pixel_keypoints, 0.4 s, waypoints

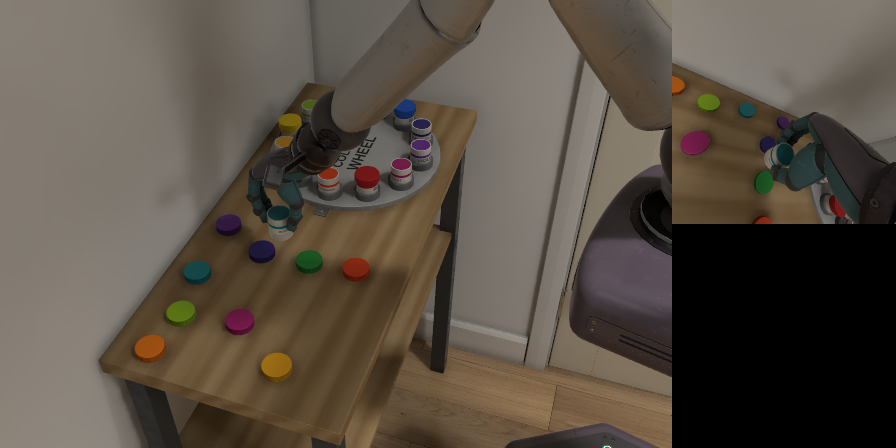R -84 -10 1131, 4 75 66, -79 -39 48, 29, tips 15 24 124, 24 68 125, 6 69 125, -10 41 57, -21 41 51. Base. Camera 848, -4 -75 -66

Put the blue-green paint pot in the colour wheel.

R467327571479429569465415564t501512497i499494499m500495499r500501500l500500499 B500500500
